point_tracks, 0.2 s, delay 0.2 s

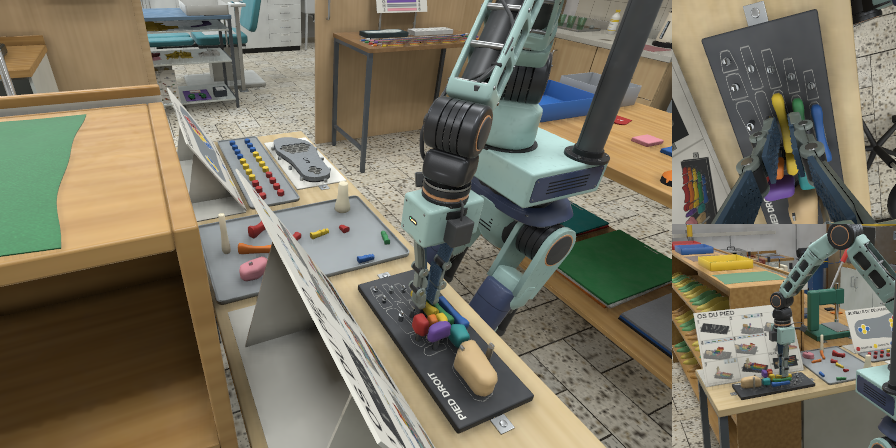R 146 112 686, -2 83 55, 90 -22 37, 13. Base. Camera 1389, 3 -83 -55
0: (436.7, 230.9, 0.619)
1: (416.6, 294.7, 0.680)
2: (433.6, 289.0, 0.692)
base: (0.000, 0.000, 0.000)

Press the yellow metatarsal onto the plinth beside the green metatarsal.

0: (437.4, 227.5, 0.616)
1: (413.8, 293.0, 0.674)
2: (437.2, 285.2, 0.691)
